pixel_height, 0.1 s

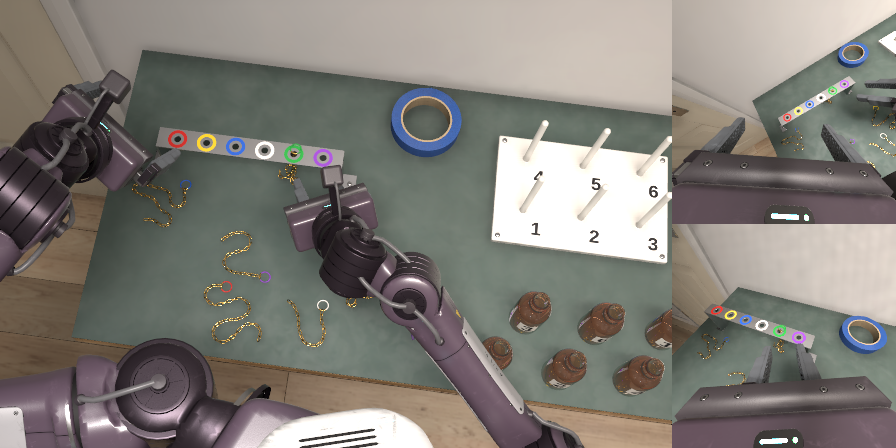R -19 1092 455, -24 62 75, 95 -2 31, 34. L -238 934 467, 21 77 60, 74 28 -62, 110. Camera 1241, 1 94 34, 100 -1 0

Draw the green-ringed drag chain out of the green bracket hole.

R304179140497504501500 L133123308500500500500
